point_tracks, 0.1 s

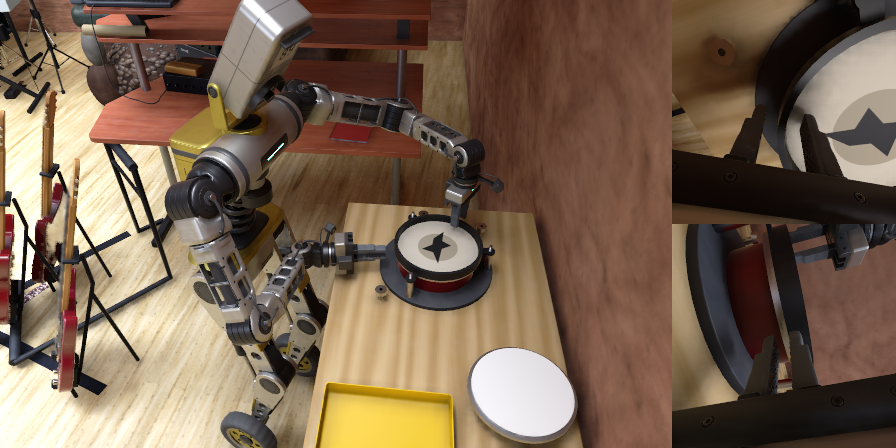R 119 74 1417, 100 -4 -1, -3 -75 -66, 13. L 332 -16 1457, 3 75 66, -61 53 -59, 35. Base. Camera 1060, -3 -75 -66
0: (334.5, 253.0, 1.418)
1: (379.9, 255.7, 1.428)
2: (380.2, 246.7, 1.406)
10: (463.4, 181.4, 1.378)
11: (452.8, 222.6, 1.441)
12: (462.6, 211.8, 1.473)
base: (0.000, 0.000, 0.000)

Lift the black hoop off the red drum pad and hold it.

0: (334.4, 253.1, 1.418)
1: (379.9, 255.8, 1.428)
2: (380.2, 246.7, 1.406)
10: (463.0, 183.8, 1.384)
11: (452.4, 224.8, 1.446)
12: (462.2, 213.9, 1.479)
